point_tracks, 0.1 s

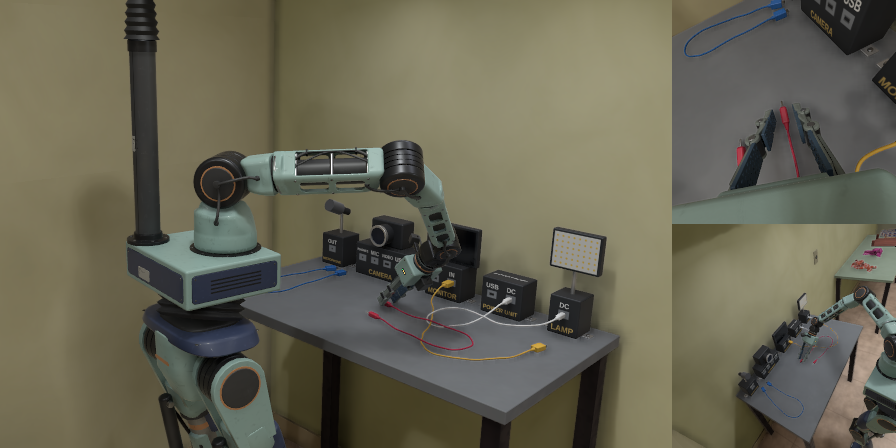R 147 197 1950, -42 54 73, 83 -11 55, 32. Base. Camera 687, 3 -97 -24
0: (411.2, 274.1, 1.862)
1: (381.6, 297.6, 1.935)
2: (396.8, 294.4, 1.964)
base: (0.000, 0.000, 0.000)

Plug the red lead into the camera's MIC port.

0: (410.9, 276.3, 1.864)
1: (381.5, 299.7, 1.937)
2: (396.7, 296.5, 1.966)
